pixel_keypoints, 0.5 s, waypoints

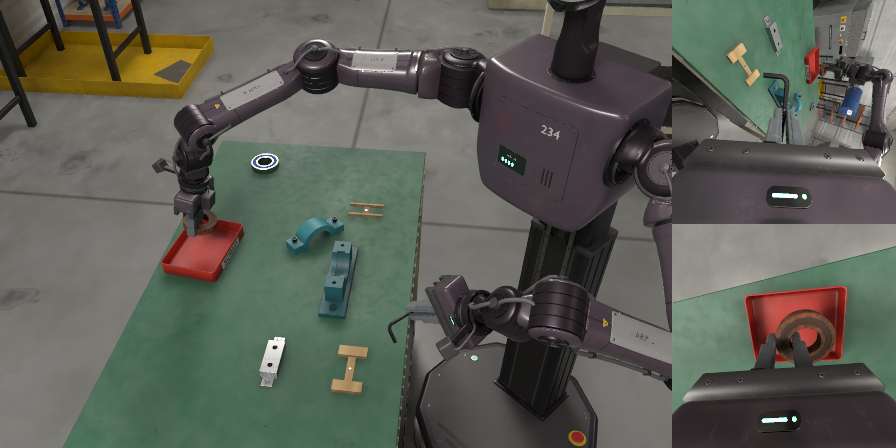R -331 8 1497, -13 75 64, 28 -60 75, 22. L 137 148 1094, -57 9 82, -42 -88 -20, 6. Base. Camera 1076, -4 -75 -66

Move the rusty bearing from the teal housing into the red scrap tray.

R364478529363538533366530522 L630630500577620500582635499
